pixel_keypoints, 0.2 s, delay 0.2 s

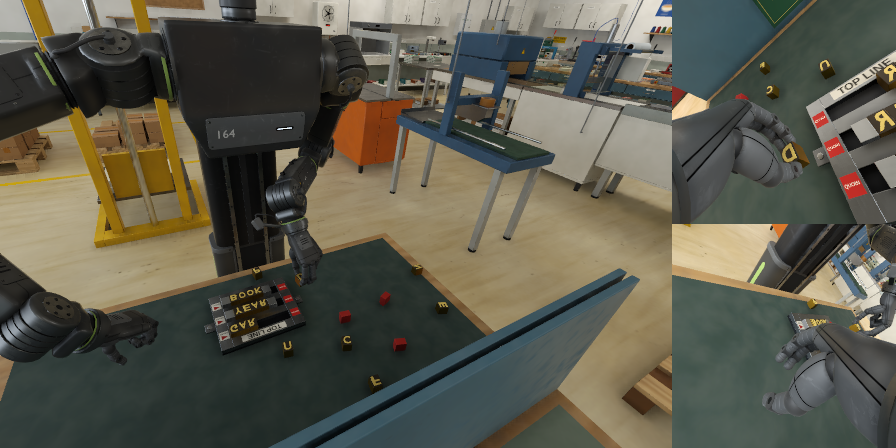R -380 235 605, -5 84 54, 41 -48 78, 37, tips 12 15 104, 20 65 106, 6 64 105, -8 34 55, -18 33 50. L -85 129 789, -10 79 60, -62 -52 59, 19, tips 13 -22 104, 20 -54 105, 6 -55 105, -8 -36 47, -18 -35 43. Base. Camera 1474, 5 -84 -54

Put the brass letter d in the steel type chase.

R278617500285702500312667500t500500500i500500500m500500500l500500500 L428564392428613403431626410t501484495i499507498m500506497r500500500l500500500
